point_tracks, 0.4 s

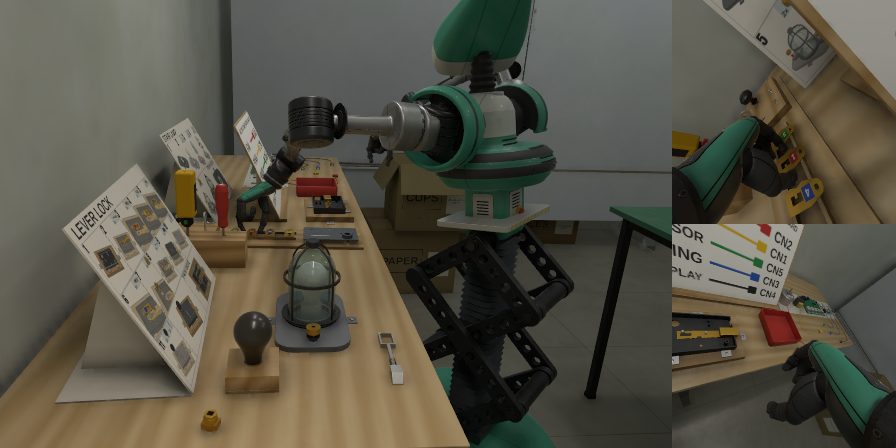R 146 -214 1740, -5 95 31, -76 -24 61, 34, tips 15 13 125, 15 80 126, 6 44 74, -10 40 66, -21 39 59. L -233 13 1426, -2 99 10, 100 2 4, 18, tips 15 -24 124, 15 -70 125, 6 -43 74, -10 -40 66, -21 -39 60. Base. Camera 488, 4 -95 -31
0: (381.0, 123.7, 1.703)
1: (384.9, 160.9, 1.724)
2: (372.0, 158.3, 1.757)
3: (0.015, 0.013, 0.125)
4: (0.015, 0.080, 0.126)
5: (0.006, 0.044, 0.074)
6: (-0.010, 0.040, 0.066)
7: (-0.021, 0.039, 0.059)
10: (251.2, 184.0, 1.414)
11: (257.7, 227.7, 1.427)
12: (243.9, 227.4, 1.425)
13: (0.015, -0.024, 0.124)
14: (0.015, -0.070, 0.125)
15: (0.006, -0.043, 0.074)
16: (-0.010, -0.040, 0.066)
17: (-0.021, -0.039, 0.060)
base: (0.000, 0.000, 0.000)

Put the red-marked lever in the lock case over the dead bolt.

0: (381.0, 123.7, 1.703)
1: (385.0, 160.9, 1.724)
2: (372.0, 158.3, 1.757)
4: (0.016, 0.081, 0.126)
6: (-0.010, 0.040, 0.065)
10: (251.2, 187.2, 1.416)
11: (257.8, 230.8, 1.429)
12: (243.9, 230.5, 1.427)
base: (0.000, 0.000, -0.001)
